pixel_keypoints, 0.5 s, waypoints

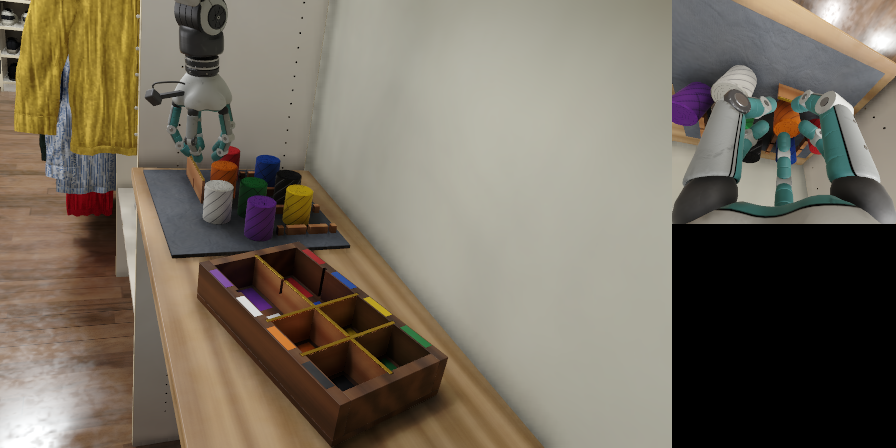R -253 -143 1120, -10 86 50, 18 -48 86, 40, tips 0 -28 147, 27 -9 147, 16 22 146, -16 23 146, -27 -9 147. Base. Camera 503, 16 -89 -42

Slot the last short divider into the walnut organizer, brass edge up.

R358284587352377576357364575t500500500i500500500m500500500r500500500l500500500 B500500500
